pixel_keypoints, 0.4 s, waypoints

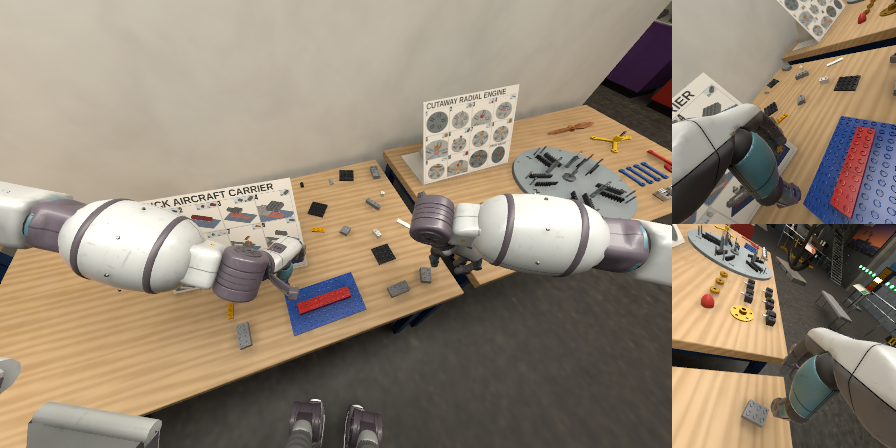R 318 113 681, 0 58 82, 99 9 -7, 43, tips 21 26 153, 30 89 154, 6 90 154. L -125 132 680, -1 58 82, -27 78 -56, 74, tips 21 -11 153, 30 -105 155, 6 -106 154. Base. Camera 734, 0 -58 -81

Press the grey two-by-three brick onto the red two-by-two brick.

R608537571585565560602568561t500500500i500500499m500499500 L438534492435587494458544492t500500500i500500500m500500500 B500500500
